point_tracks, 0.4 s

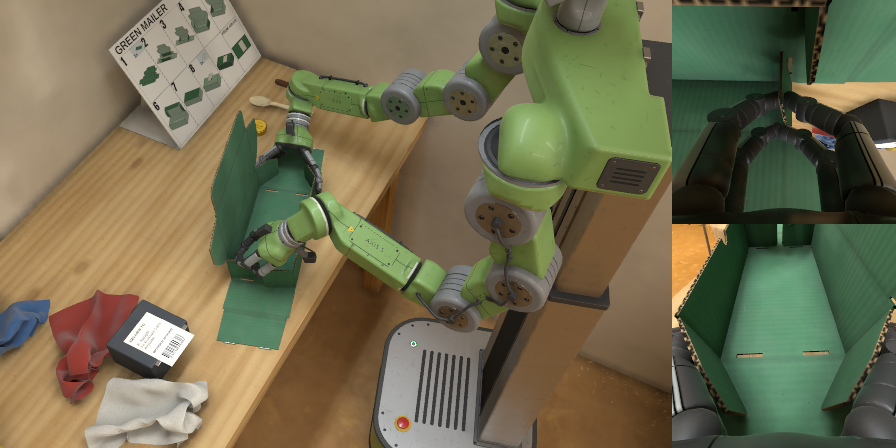R -121 -91 1671, -17 97 -18, -98 -15 9, 126, tips 18 -81 141, 18 82 141, -18 76 144, -18 -80 142. L -192 78 1484, -65 37 66, -17 78 -61, 0, tips 19 5 144, 18 -7 146, -18 -7 147, -18 0 142. Base. Camera 2113, 2 -61 -79
0: (293.7, 138.4, 1.692)
1: (314.7, 189.8, 1.664)
2: (255.6, 181.0, 1.677)
3: (0.018, -0.081, 0.141)
4: (0.018, 0.082, 0.141)
5: (-0.018, 0.076, 0.144)
6: (-0.018, -0.080, 0.142)
10: (279.2, 239.2, 1.404)
11: (244.7, 263.1, 1.477)
12: (246.9, 255.6, 1.490)
13: (0.019, 0.005, 0.144)
14: (0.018, -0.007, 0.146)
15: (-0.018, -0.007, 0.147)
16: (-0.018, 0.000, 0.142)
base: (0.000, 0.000, 0.000)

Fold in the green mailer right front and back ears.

0: (291.4, 144.0, 1.682)
1: (311.1, 196.3, 1.653)
2: (252.0, 186.1, 1.667)
3: (0.018, -0.075, 0.144)
4: (0.018, 0.061, 0.148)
5: (-0.018, 0.057, 0.150)
6: (-0.018, -0.051, 0.151)
10: (270.8, 246.7, 1.397)
11: (237.3, 270.0, 1.472)
12: (239.9, 262.4, 1.484)
13: (0.019, -0.021, 0.127)
14: (0.018, 0.033, 0.113)
15: (-0.018, 0.038, 0.110)
16: (-0.018, -0.037, 0.113)
